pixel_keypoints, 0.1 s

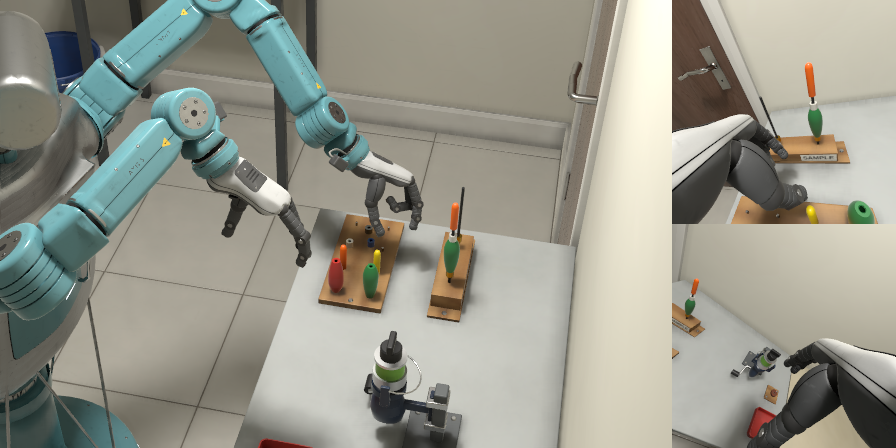R -98 24 1559, -1 75 66, 91 27 -30, 96, tips 15 -12 123, 21 106 124, 4 106 125. L 104 3 1914, 11 95 30, -96 18 -21, 28, tips 15 -17 125, 15 -76 126, 6 -44 75. Camera 1374, 1 -75 -66

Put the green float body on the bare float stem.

R426425500 L530418488529524488552514489t500500500i500500500m500500499
